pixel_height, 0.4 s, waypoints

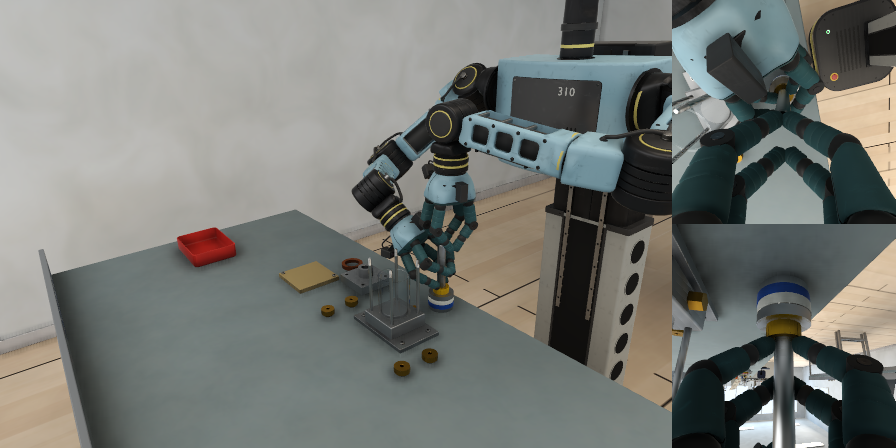R 179 461 856, 56 64 -52, 68 0 73, 12, tips 18 -14 128, 19 14 129, -19 5 125, -19 -6 125. L 181 382 845, -2 100 2, 95 1 30, 0, tips 18 5 131, 19 -8 131, -19 -5 131, -19 7 131. Base. Camera 530, -2 37 93, 100 6 0

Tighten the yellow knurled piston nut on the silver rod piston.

R442278064500506500488t500524487i500463475m500475482r500526482 L446246135498500498500t500493498i500512496m500509496r500492497 B500500500
